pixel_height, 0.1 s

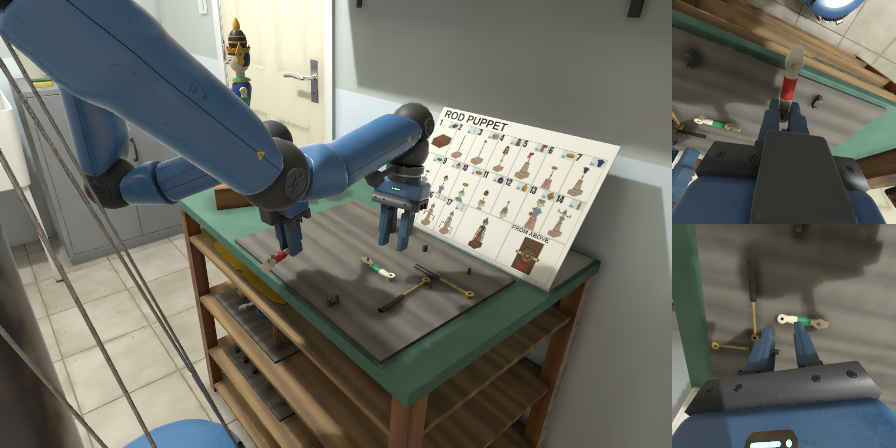R 111 428 768, -11 98 -16, -83 0 56, 29. L -90 451 789, 10 99 11, -75 0 67, 16. Base. Camera 520, 0 45 89, 100 0 0

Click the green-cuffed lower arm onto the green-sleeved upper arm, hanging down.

R392241090503482499505 L290245069500500500484 B500500500
